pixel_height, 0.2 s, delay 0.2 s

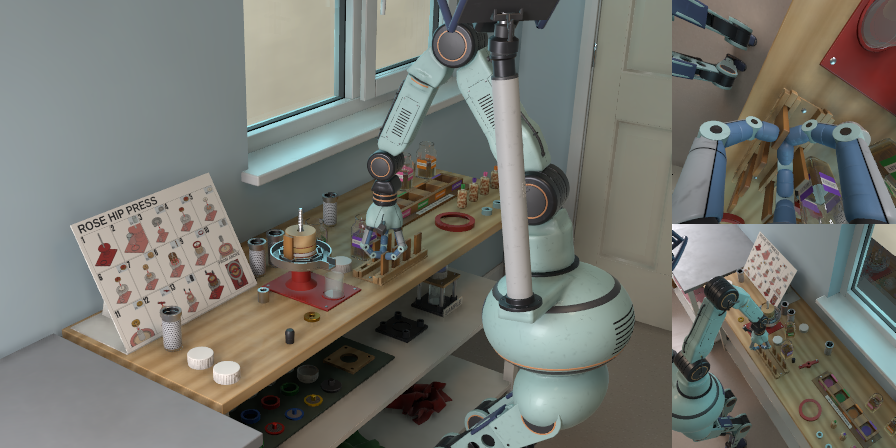R 126 980 2100, 0 100 0, -80 0 60, 6, tips 0 -15 132, 7 6 130, -8 6 130. Base. Camera 1041, 0 39 92, 100 -1 0

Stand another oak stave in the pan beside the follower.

R374237115501523499494t500505497i497495498m501496499
